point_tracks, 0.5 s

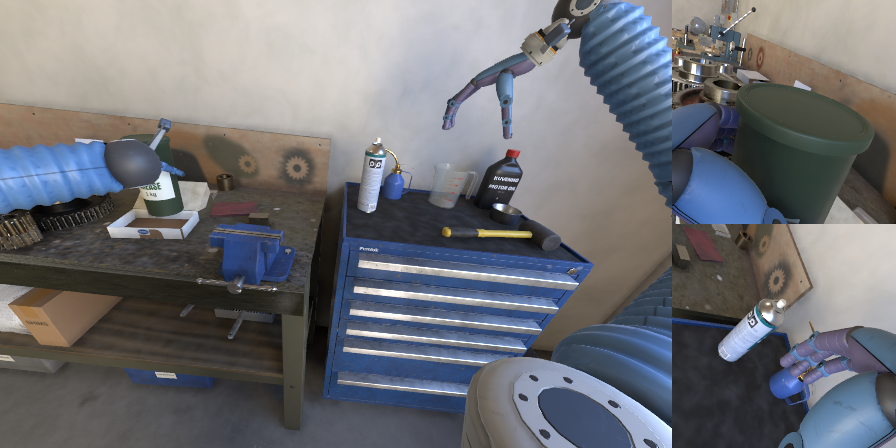R 331 -225 560, -9 87 49, -67 -42 62, 116, tips 15 -27 139, 23 111 142, 6 111 142, -11 111 137. L -470 -151 637, -4 -2 100, 97 25 4, 84, tips 13 6 144, 23 -92 142, 6 -93 142, -11 -94 137. Camera 348, 9 -87 -49
0: (496.2, 67.6, 0.501)
1: (506.8, 133.1, 0.517)
2: (447.1, 123.3, 0.602)
3: (0.015, -0.027, 0.139)
4: (0.023, 0.111, 0.142)
5: (0.006, 0.111, 0.142)
6: (-0.011, 0.111, 0.137)
10: (122.2, 154.7, 0.517)
11: (179.7, 171.9, 0.639)
12: (141.4, 161.8, 0.635)
13: (0.013, 0.006, 0.144)
14: (0.023, -0.092, 0.142)
15: (0.006, -0.093, 0.142)
16: (-0.011, -0.094, 0.137)

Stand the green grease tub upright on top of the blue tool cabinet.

0: (496.0, 67.9, 0.502)
1: (506.5, 133.3, 0.518)
2: (446.9, 123.5, 0.602)
10: (113.3, 128.8, 0.491)
11: (172.2, 151.4, 0.612)
12: (137.6, 142.1, 0.609)
13: (0.020, -0.050, 0.139)
14: (0.021, -0.058, 0.137)
15: (0.006, -0.073, 0.138)
16: (-0.010, -0.084, 0.137)
